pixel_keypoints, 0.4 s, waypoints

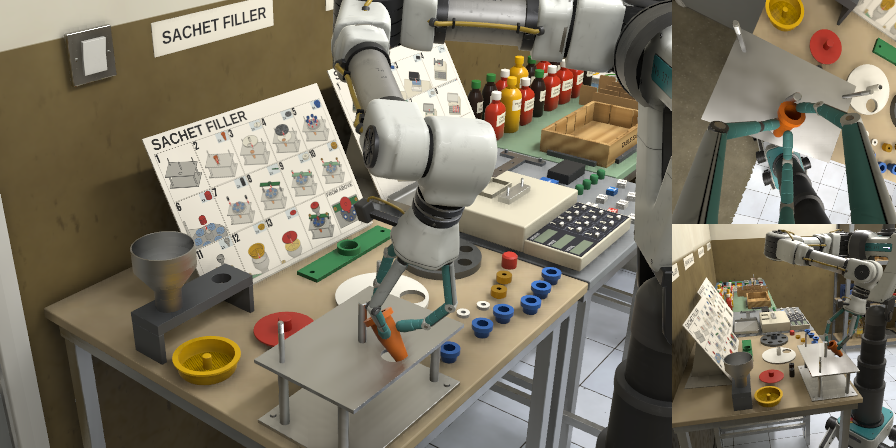R 76 138 1149, -20 74 64, 73 -32 60, 29, tips 0 -14 196, 39 5 202, -3 9 192. Base. Camera 776, -1 -90 -44

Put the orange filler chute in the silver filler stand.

R581580506547684507568667502t500497501i470500494m493498505 B500501500
